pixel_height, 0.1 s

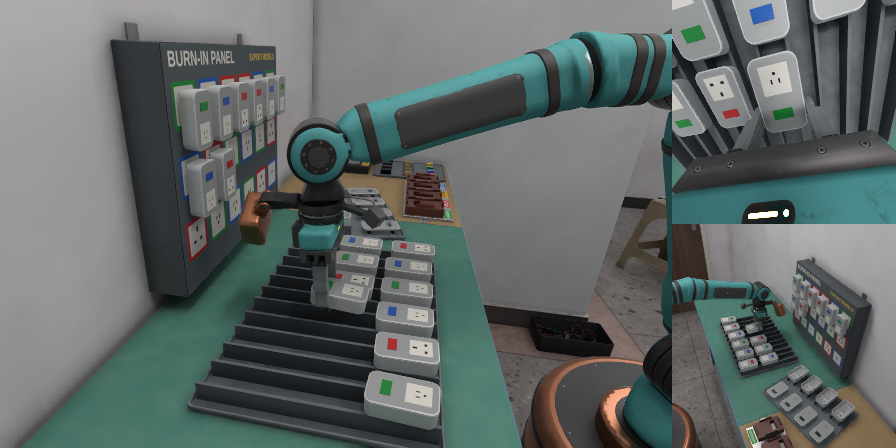R 0 355 573, 9 100 -3, -18 -1 -98, 53. Camera 437, 2 39 92, 100 -4 0

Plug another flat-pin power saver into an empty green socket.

R322267111501500523495
